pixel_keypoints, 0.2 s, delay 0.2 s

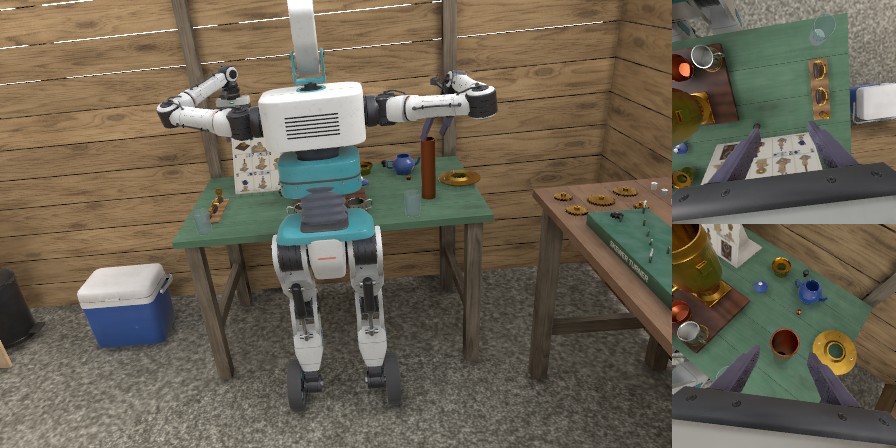R 377 -347 1969, -17 60 78, 87 -29 41, 84. L -396 -354 2090, 10 89 44, -100 9 4, 84. Base. Camera 1619, -10 -89 -45

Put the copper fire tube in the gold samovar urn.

R601344520581383519602374519 L398328500 B500500500
